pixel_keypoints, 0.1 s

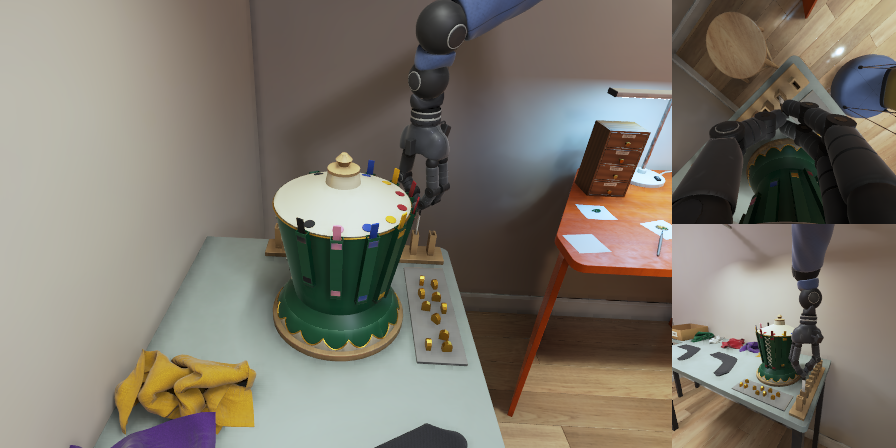R 185 -52 988, 3 86 52, 65 37 -66, 0, tips 0 -8 175, 15 7 178, -15 5 177. Base. Camera 619, 3 -85 -52

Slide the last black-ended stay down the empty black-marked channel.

R586384497579459497585464497t500507497i500494497m500495498 B500500500
